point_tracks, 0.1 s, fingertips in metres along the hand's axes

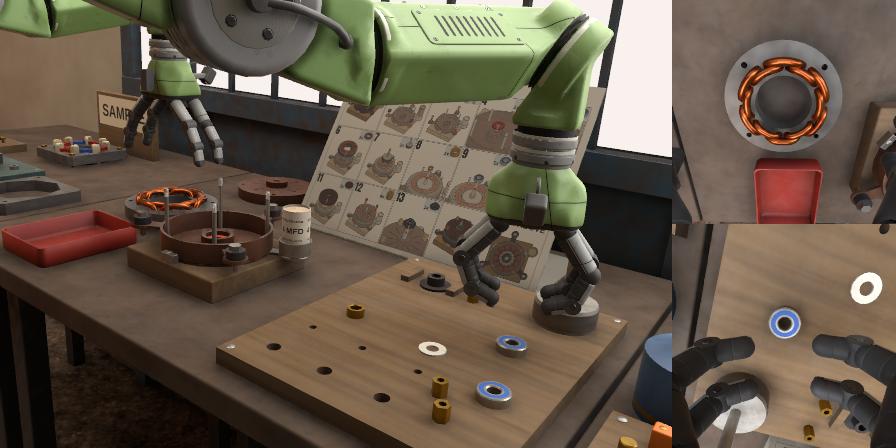R 188 83 651, -6 95 30, -96 -14 25, 40, tips 18 -28 131, 18 28 131, -18 28 130, -18 -28 130. L -266 -113 1020, -6 95 30, 78 23 -58, 126, tips 18 90 136, 18 -90 136, -18 -90 136, -18 90 136. Base. Camera 307, 6 -95 -30
0: (535.2, 190.8, 0.615)
1: (547.7, 308.4, 0.643)
2: (487.9, 298.6, 0.658)
3 thumb: (0.018, -0.028, 0.131)
4 index: (0.018, 0.028, 0.131)
5 middle: (-0.018, 0.028, 0.130)
6 ring: (-0.018, -0.028, 0.130)
10: (168.9, 77.1, 0.984)
11: (200.3, 160.7, 0.978)
12: (143.2, 145.9, 1.062)
13 thumb: (0.018, 0.090, 0.136)
14 index: (0.018, -0.090, 0.136)
15 middle: (-0.018, -0.090, 0.136)
16 ring: (-0.018, 0.090, 0.136)
base: (0.000, 0.000, 0.000)

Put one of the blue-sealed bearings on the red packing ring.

0: (531.3, 205.6, 0.619)
1: (543.9, 321.9, 0.647)
2: (484.4, 311.7, 0.662)
10: (168.9, 77.0, 0.984)
11: (200.4, 160.6, 0.977)
12: (143.3, 145.9, 1.062)
13 thumb: (0.018, 0.090, 0.137)
